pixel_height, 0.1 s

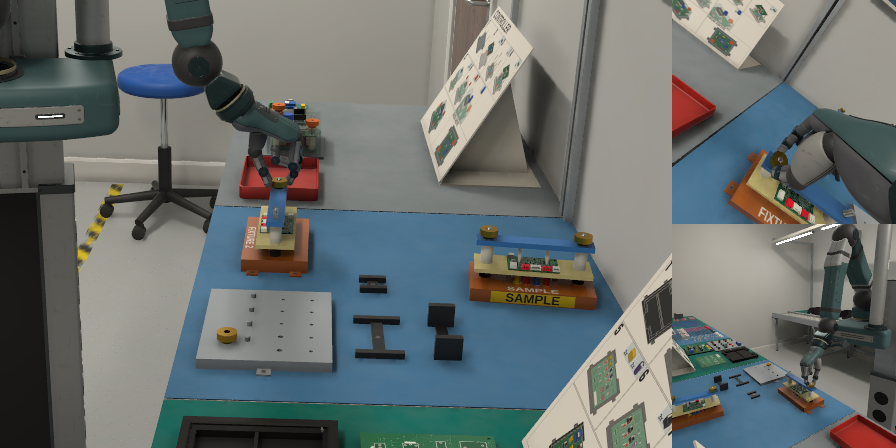R -68 583 1704, 6 99 14, 100 -6 2, 8, tips 10 31 123, 17 63 125, 7 44 63. Base. Camera 679, 1 36 93, 100 -4 0

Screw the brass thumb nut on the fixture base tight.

R278178096511514499492t512535484i506466483m500500500 B500500500
